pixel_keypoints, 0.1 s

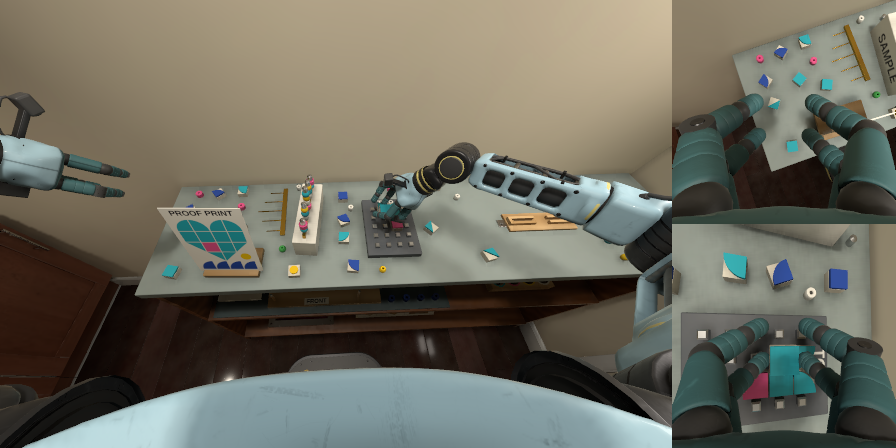R 122 -44 623, -51 33 79, -3 -93 37, 25, tips 19 -21 131, 19 21 131, -19 21 131, -19 -21 131. L -422 -81 425, 16 5 99, 95 25 -16, 36, tips 19 26 131, 19 -26 131, -19 -26 131, -19 26 131. Base. Head -3 56. Camera 573, 0 -56 -83

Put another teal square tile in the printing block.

R578448518545491513542465518t500500500i500500500m500497500r500504499 L168400500284438499258428501t500500500i500500500m500500500r500500500 B500500500
